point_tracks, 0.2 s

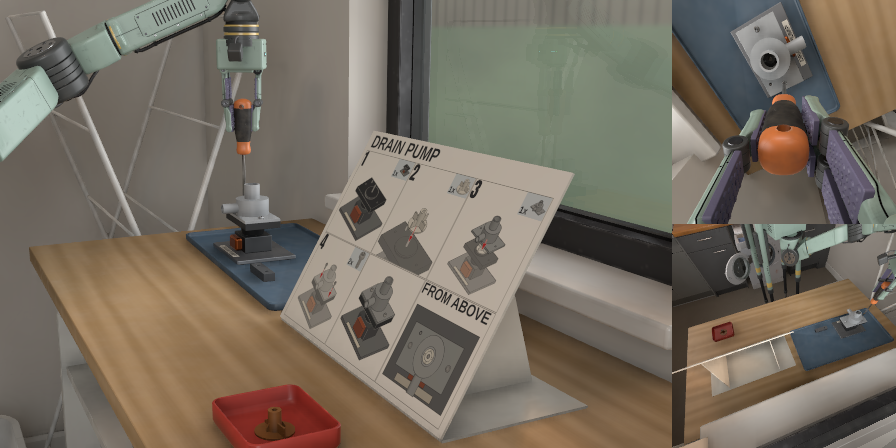R -171 -189 1562, 0 97 22, -100 -2 5, 31. Base. Camera 403, 0 -98 -22
0: (240.7, 53.4, 1.536)
1: (255.7, 120.1, 1.561)
2: (228.4, 119.8, 1.564)
base: (0.000, 0.000, 0.000)

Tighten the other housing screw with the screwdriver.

0: (240.8, 54.5, 1.536)
1: (247.4, 121.1, 1.561)
2: (236.9, 120.9, 1.565)
